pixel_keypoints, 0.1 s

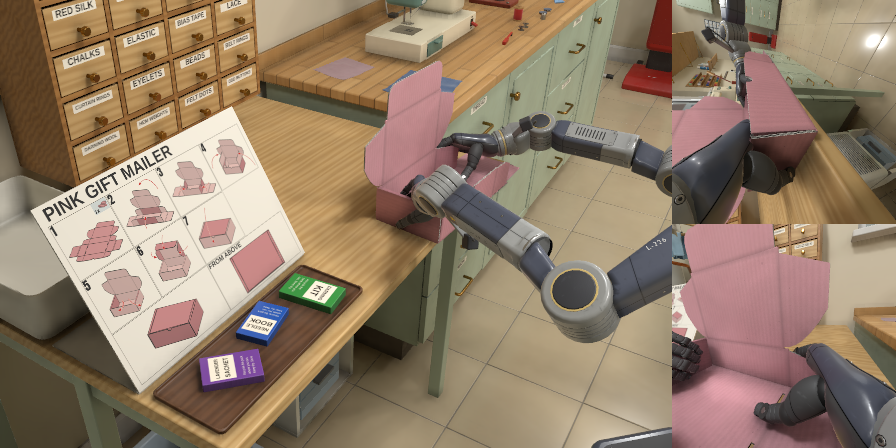R 237 -111 1536, -61 79 -6, -79 -58 20, 72, tips 33 10 125, 21 97 125, 4 97 126, -12 92 122, -27 93 108. L 135 -6 1371, -55 41 73, -57 44 -69, 15, tips 15 -36 124, 21 -62 124, 4 -69 124, -12 -64 121, -28 -75 109. Base. Camera 1554, 0 -84 -54

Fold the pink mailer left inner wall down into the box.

R635371502624456503584415504t487485499i500499501m500499500r500500500l500500500 L609470508565507513570501505t501488497i500501500m500501500r501501499l501501500 B500500500
